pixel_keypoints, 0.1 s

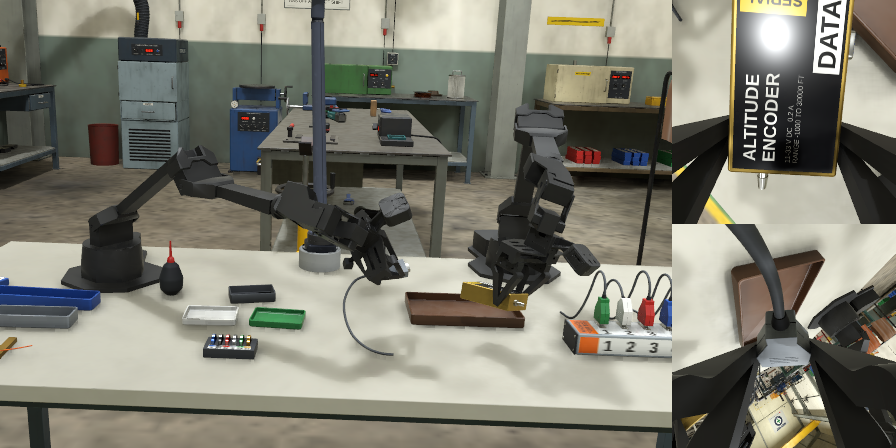R 116 79 1286, 65 42 64, -25 -67 70, 32. L 301 131 1200, -32 91 25, 70 5 71, 59. Camera 508, 4 -97 -24

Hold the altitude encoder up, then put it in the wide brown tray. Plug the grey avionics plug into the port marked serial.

R520517502564561508557534500 L698502510680596503659594505
